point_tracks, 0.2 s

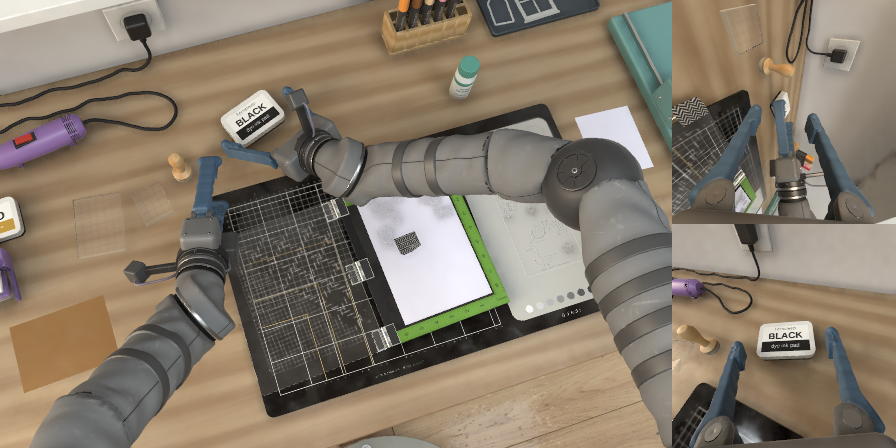R -126 -169 1080, -60 -39 70, 70 -68 23, 124. L -185 -54 974, -5 -68 74, 0 -74 -68, 70. Camera 1768, 3 -30 -95
0: (300.4, 143.2, 0.996)
1: (227.8, 149.5, 1.063)
2: (290.6, 94.3, 1.096)
10: (204.5, 242.4, 0.886)
11: (207.9, 162.8, 0.944)
12: (215.9, 209.3, 1.005)

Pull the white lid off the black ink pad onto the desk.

0: (296.1, 141.8, 1.007)
1: (224.4, 147.9, 1.074)
2: (286.7, 93.3, 1.107)
10: (204.3, 242.5, 0.886)
11: (207.9, 162.9, 0.943)
12: (215.8, 209.4, 1.005)
